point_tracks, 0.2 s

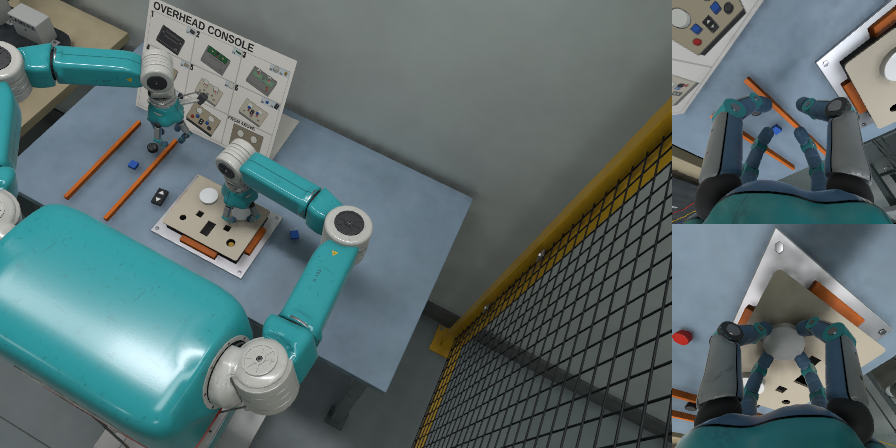R -233 -31 1283, -11 49 87, -62 64 -44, 39, tips 0 -26 123, 26 0 123, 0 27 123, -26 0 122. L -409 -221 1296, -13 49 86, 91 41 -10, 40, tips 0 27 123, 26 0 123, 0 -27 123, -26 0 123. Base. Camera 1166, 12 -49 -86
0: (238.0, 183.6, 1.179)
1: (248.7, 203.0, 1.296)
2: (231.7, 218.3, 1.269)
3: (0.000, -0.026, 0.123)
4: (0.026, 0.000, 0.123)
5: (0.000, 0.027, 0.123)
6: (-0.026, 0.000, 0.122)
10: (162.8, 100.5, 1.193)
11: (180.8, 138.8, 1.293)
12: (159.6, 129.4, 1.299)
13: (0.000, 0.027, 0.123)
14: (0.026, 0.000, 0.123)
15: (0.000, -0.027, 0.123)
16: (-0.026, 0.000, 0.123)
base: (0.000, 0.000, 0.000)

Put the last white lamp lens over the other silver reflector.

0: (238.0, 183.8, 1.180)
1: (249.1, 202.9, 1.297)
2: (231.3, 218.9, 1.270)
3: (0.000, -0.028, 0.123)
4: (0.028, 0.000, 0.123)
5: (0.000, 0.029, 0.123)
6: (-0.028, 0.000, 0.122)
